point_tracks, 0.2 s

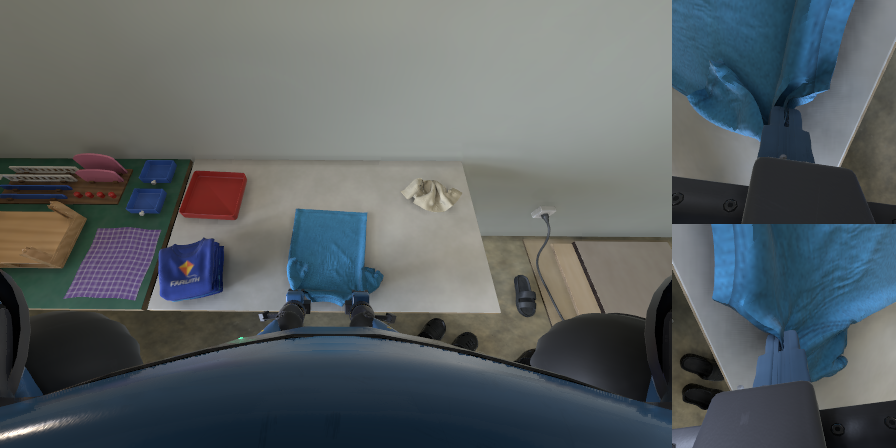R 73 240 924, 1 -11 99, 1 -99 -11, 2. L -121 238 928, 1 -11 99, -2 99 11, 2. Base. Camera 964, 0 -47 -88
0: (359.8, 309.8, 0.805)
1: (356.8, 298.0, 0.925)
2: (357.0, 291.5, 0.923)
10: (293.3, 308.8, 0.809)
11: (298.9, 297.0, 0.929)
12: (298.9, 290.7, 0.927)
base: (0.000, 0.000, 0.000)

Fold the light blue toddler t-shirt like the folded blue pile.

0: (359.8, 309.8, 0.805)
1: (356.8, 300.6, 0.926)
2: (357.0, 288.9, 0.922)
10: (293.4, 308.8, 0.809)
11: (298.9, 299.6, 0.930)
12: (298.9, 288.1, 0.926)
